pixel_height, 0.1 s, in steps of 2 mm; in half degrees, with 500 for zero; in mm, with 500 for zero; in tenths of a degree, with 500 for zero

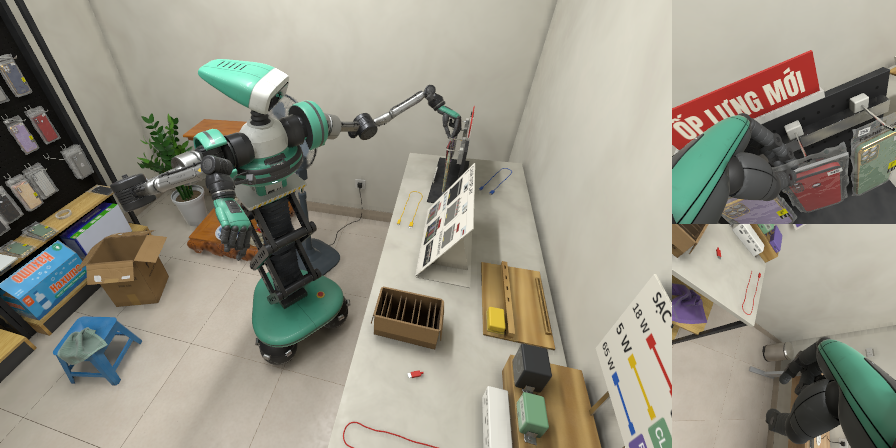R -295 611 650, -29 89 -36, 76 -1 -65, 19, tips 15 23 124, 15 71 126, 6 43 74, -10 40 66, -21 39 59. L 496 714 1486, 1 93 -36, -93 14 34, 0, tips 15 -41 125, 24 -53 125, 7 -54 125, -10 -43 56, -22 -41 51. Base. Camera 1828, -3 63 77, 100 5 0

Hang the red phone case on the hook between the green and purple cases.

R232250608500500500501t500500500i500500500m499500500r500500499l501500499 L452136554500500500500t503487496i498507497m499506497r500500500l501501501 B500500500
